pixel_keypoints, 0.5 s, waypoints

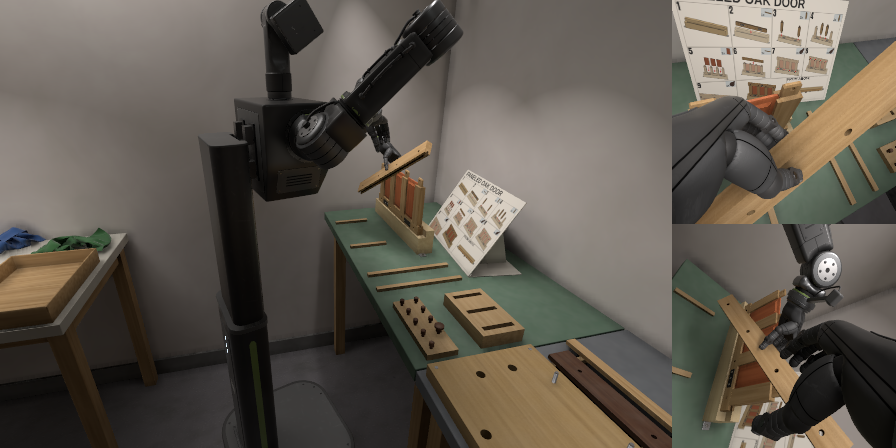R 137 -255 1145, 30 86 41, 15 -47 87, 63, tips 13 2 104, 18 77 105, 3 77 105, -11 77 102, -23 78 90. L 205 -203 1313, -22 88 -43, -90 -36 -26, 15, tips 11 -25 104, 18 -53 106, 4 -52 105, -10 -51 101, -23 -50 91. Base. Camera 640, 0 -92 -39

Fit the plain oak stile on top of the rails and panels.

R531327499540388496541376503t500500500m500500500r500500500 L562353504556398539560399536t504477491i499516494m500505498r501503499l499501500 B500500500
